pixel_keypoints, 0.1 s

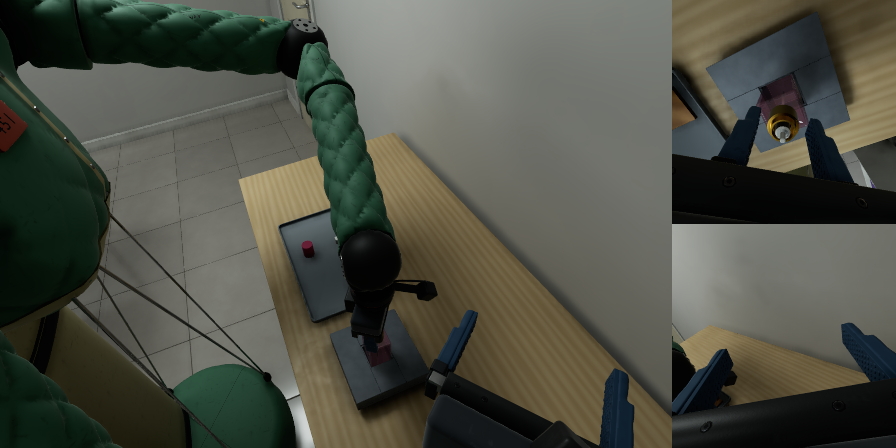R 179 116 329, 56 -49 67, 83 29 -48, 110. L 72 198 672, 11 70 70, -30 70 -65, 46. Camera 739, -11 -70 -70

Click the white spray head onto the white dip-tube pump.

R662872500625646500783748500 L536586463
